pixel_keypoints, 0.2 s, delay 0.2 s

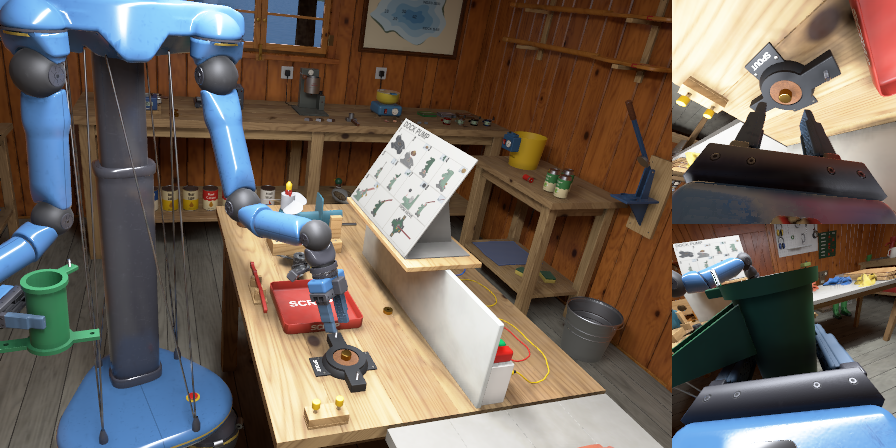R -613 185 1115, 99 11 6, 1 40 -92, 77. L 2 241 1279, 22 96 17, 53 -27 80, 48. Base. Camera 1623, 11 -91 -40

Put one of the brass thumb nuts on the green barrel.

R158616500224609495204642503 L459525516481589501467600505 B500500500
